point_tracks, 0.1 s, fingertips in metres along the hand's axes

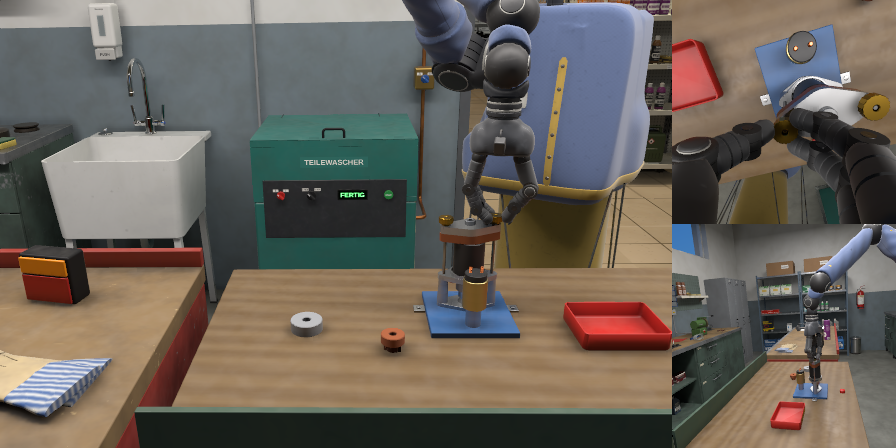R 299 -23 1132, 2 94 34, -93 -10 34, 12, tips 0 -20 176, 15 15 178, -15 14 178. Base. Camera 578, -2 -94 -34
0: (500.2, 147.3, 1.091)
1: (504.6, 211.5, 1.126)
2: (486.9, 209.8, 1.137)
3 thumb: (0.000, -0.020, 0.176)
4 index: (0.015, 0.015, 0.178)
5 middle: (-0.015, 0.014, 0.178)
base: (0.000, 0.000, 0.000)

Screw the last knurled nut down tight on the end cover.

0: (500.0, 146.8, 1.091)
1: (500.1, 211.5, 1.124)
2: (490.8, 209.1, 1.138)
3 thumb: (0.000, 0.004, 0.166)
4 index: (0.015, -0.003, 0.170)
5 middle: (-0.015, -0.002, 0.171)
